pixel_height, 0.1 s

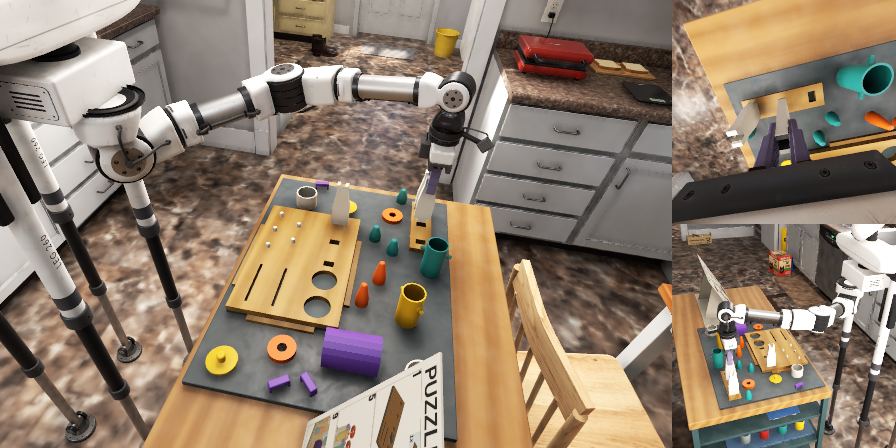R 255 529 759, 0 100 0, -18 0 -98, 14. Base. Camera 672, 4 66 75, 100 -7 0

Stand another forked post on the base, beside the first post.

R419178168500500500486 B500500500
